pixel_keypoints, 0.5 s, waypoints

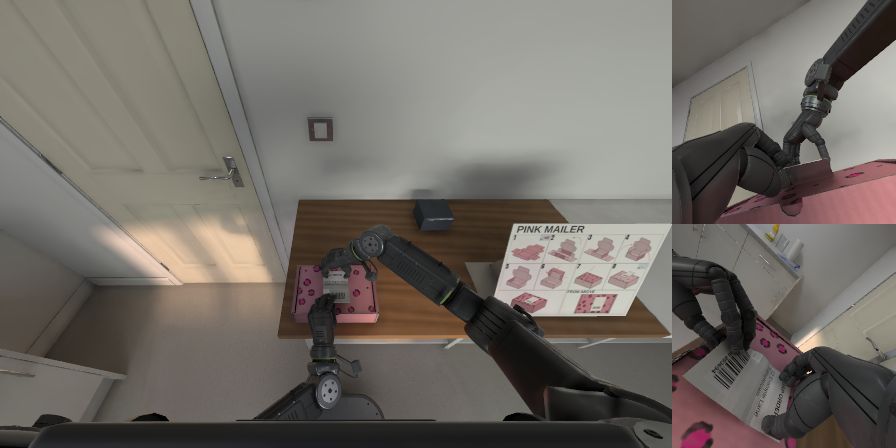R 0 156 685, -2 65 76, -100 -9 5, 45, tips 12 10 104, 18 68 105, 4 68 105, -11 69 102, -23 71 91. L -10 211 625, 20 -44 88, 29 88 37, 0, tips 13 -34 104, 18 -44 106, 3 -45 106, -10 -41 101, -23 -41 92. Base. Head 0 49. Camera 1570, 0 -66 -75

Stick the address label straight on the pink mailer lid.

R500543507509577506491574505t500500500i500500500m500501501r500501500l500500500 L482671489496623499491604482t500518500i499487500m500487499r500485501l499485500 B500500500
